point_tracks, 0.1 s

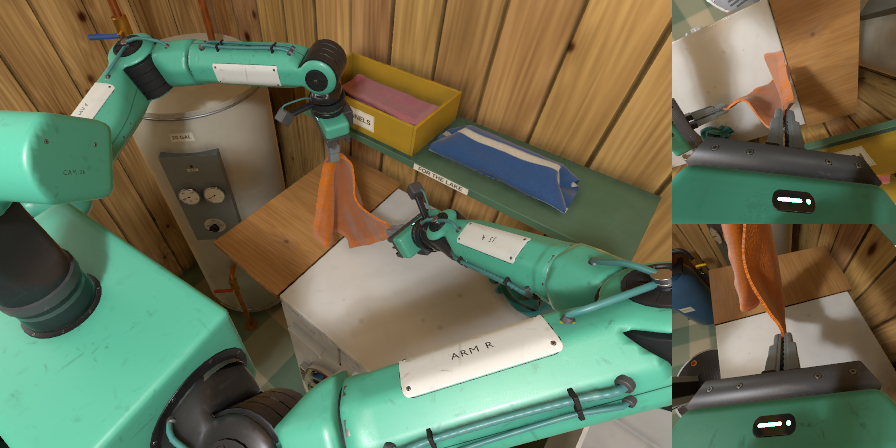R 131 17 869, -37 -1 93, 77 -56 30, 2. L -5 -152 838, 8 58 81, -33 -75 58, 4. Base. Camera 899, -3 -66 -75
0: (423.5, 232.4, 0.757)
1: (389.2, 233.4, 0.865)
2: (396.4, 227.8, 0.872)
10: (327.2, 108.1, 0.741)
11: (330.8, 150.0, 0.845)
12: (334.4, 157.1, 0.831)
base: (0.000, 0.000, 0.000)

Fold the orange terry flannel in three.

0: (427.3, 225.6, 0.748)
1: (395.1, 230.9, 0.859)
2: (401.5, 225.7, 0.864)
10: (328.7, 108.7, 0.747)
11: (333.7, 149.5, 0.852)
12: (336.0, 157.1, 0.838)
